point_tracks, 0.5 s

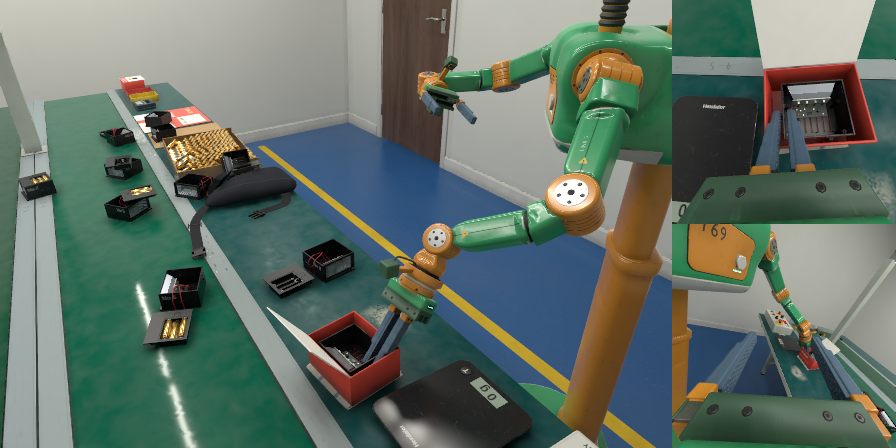R 268 -249 1096, 11 54 -83, -95 -19 -24, 80. L 63 228 804, -49 87 6, -60 -38 71, 9. Camera 640, -4 -87 -49
0: (438.3, 96.0, 1.196)
1: (472.8, 118.4, 1.108)
2: (433.4, 107.8, 1.084)
10: (408.8, 297.8, 0.797)
11: (367.3, 355.0, 0.814)
12: (378.8, 365.2, 0.793)

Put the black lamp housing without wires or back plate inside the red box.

0: (438.3, 96.0, 1.196)
1: (472.8, 118.4, 1.108)
2: (433.4, 107.7, 1.083)
10: (416.6, 269.3, 0.780)
11: (374.0, 328.2, 0.797)
12: (386.1, 338.1, 0.776)
